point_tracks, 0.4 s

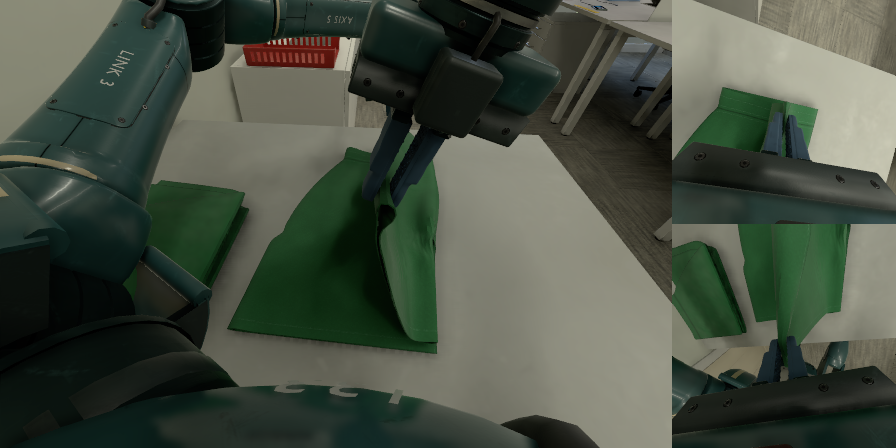R 41 -32 253, -28 66 69, 95 27 13, 11. L 126 -225 629, 19 41 89, 98 -4 -19, 7. Base. Head 35 45. Camera 1176, 0 -71 -71
0: (466.4, 28.4, 0.169)
1: (366.4, 180.6, 0.251)
2: (399.8, 190.9, 0.255)
10: (393.6, 66.9, 0.522)
11: (400.7, 116.0, 0.626)
12: (387.8, 117.4, 0.631)
base: (0.000, 0.000, 0.000)
head: (0.609, 0.785)

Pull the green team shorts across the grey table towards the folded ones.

0: (406.5, 71.8, 0.186)
1: (330.3, 200.2, 0.268)
2: (358.0, 208.8, 0.272)
10: (383.4, 72.9, 0.531)
11: (394.7, 119.8, 0.634)
12: (381.9, 121.7, 0.640)
